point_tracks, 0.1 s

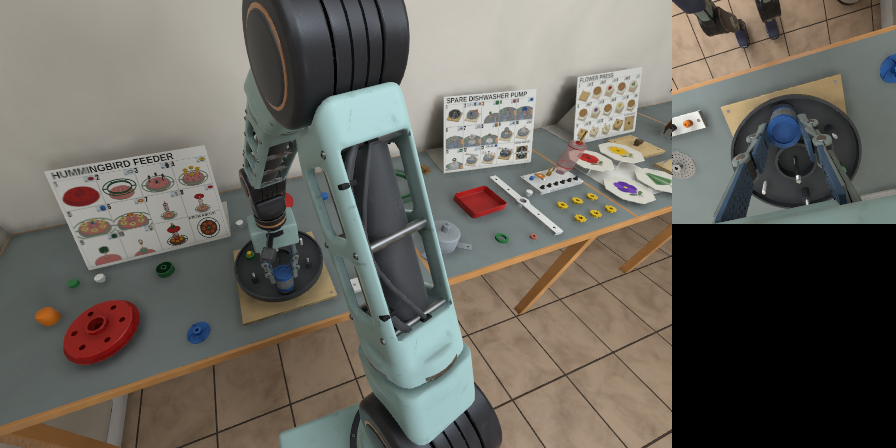R -133 121 728, 0 71 70, -94 23 -23, 42. Base. Camera 727, 0 -70 -71
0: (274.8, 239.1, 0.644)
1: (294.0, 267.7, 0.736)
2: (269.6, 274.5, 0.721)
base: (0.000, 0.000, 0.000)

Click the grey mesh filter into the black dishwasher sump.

0: (274.9, 239.6, 0.645)
1: (292.3, 268.6, 0.736)
2: (271.6, 274.3, 0.723)
